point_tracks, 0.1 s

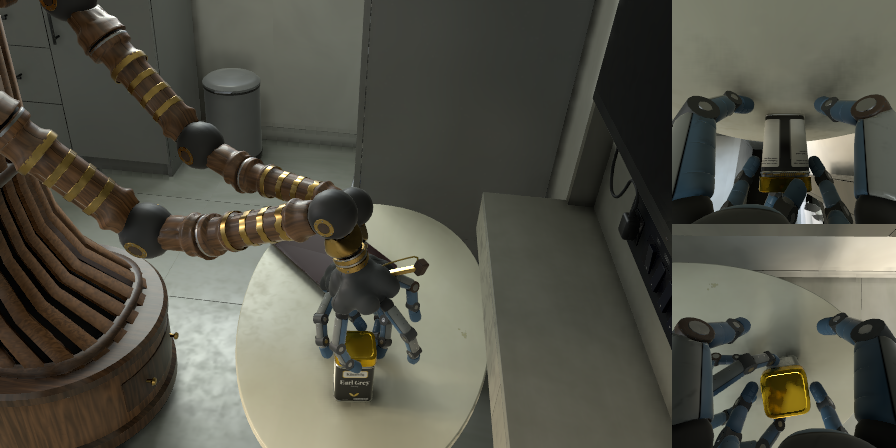R 90 211 1191, 34 80 49, -75 54 -38, 130, tips 0 -75 179, 74 0 179, 0 74 179, -74 0 179. L 32 246 1288, -1 99 -12, 68 10 72, 119, tips 0 70 179, 69 0 179, 0 -69 179, -69 0 179. Camera 1425, 3 -83 -56
0: (363.4, 288.6, 1.132)
1: (412.7, 313.6, 1.219)
2: (354.1, 363.3, 1.162)
3: (0.000, -0.075, 0.179)
4: (0.074, 0.000, 0.179)
5: (0.000, 0.074, 0.179)
6: (-0.074, 0.000, 0.179)
10: (351.4, 285.9, 1.302)
11: (373.2, 345.0, 1.338)
12: (326.6, 348.0, 1.238)
13: (0.000, 0.070, 0.179)
14: (0.069, 0.000, 0.179)
15: (0.000, -0.069, 0.179)
16: (-0.069, 0.000, 0.179)

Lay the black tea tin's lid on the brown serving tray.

0: (363.3, 288.6, 1.133)
1: (409.3, 316.2, 1.216)
2: (357.3, 360.4, 1.166)
3: (0.000, -0.065, 0.178)
4: (0.060, 0.000, 0.178)
5: (0.000, 0.060, 0.178)
6: (-0.060, 0.000, 0.178)
10: (352.0, 286.2, 1.301)
11: (371.4, 345.6, 1.331)
12: (330.0, 348.2, 1.242)
13: (0.000, 0.060, 0.178)
14: (0.056, 0.000, 0.178)
15: (0.000, -0.056, 0.178)
16: (-0.056, 0.000, 0.178)
